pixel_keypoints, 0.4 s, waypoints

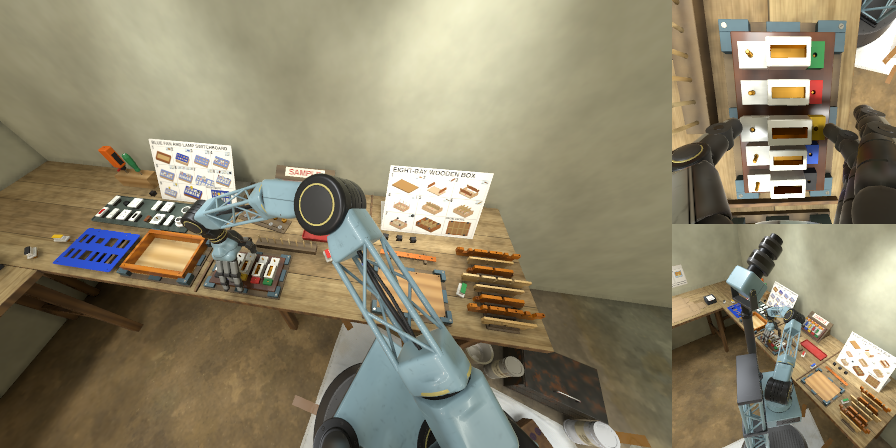R -359 160 887, 19 65 74, -21 76 -62, 109, tips 0 -68 176, 30 99 175, 0 64 178, -30 101 174. Base. Head 35 52. Camera 864, 0 -61 -79

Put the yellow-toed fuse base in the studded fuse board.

R394535508416541502403580513t500530499i500500500m500453494r500500500 B500500500 E499500
